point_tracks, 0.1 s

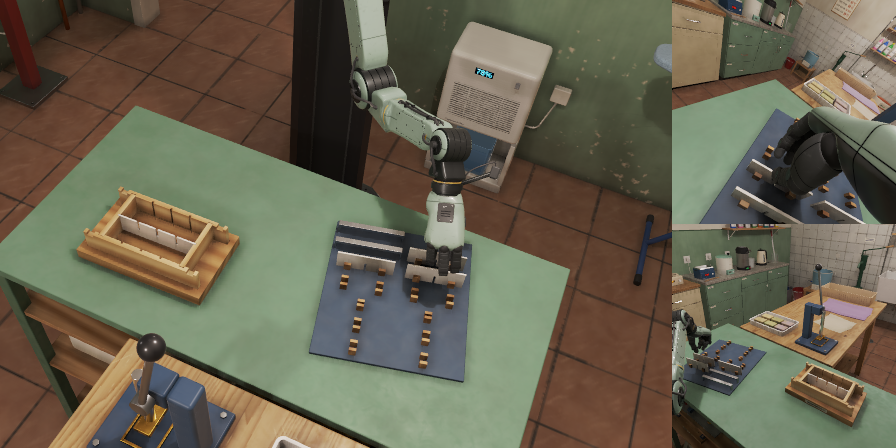R 249 81 1559, 6 65 76, -17 75 -64, 14, tips 20 39 149, 31 72 150, 8 73 150, -13 48 80. Base. Camera 1333, 7 -63 -77
0: (451.7, 224.3, 1.468)
1: (448.6, 253.8, 1.570)
2: (447.5, 266.0, 1.548)
3: (0.020, 0.039, 0.149)
4: (0.031, 0.072, 0.150)
5: (0.008, 0.073, 0.150)
6: (-0.013, 0.048, 0.080)
base: (0.000, 0.000, 0.000)

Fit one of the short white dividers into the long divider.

0: (453.9, 227.4, 1.475)
1: (451.0, 256.5, 1.576)
2: (450.0, 268.7, 1.554)
3: (0.020, 0.040, 0.149)
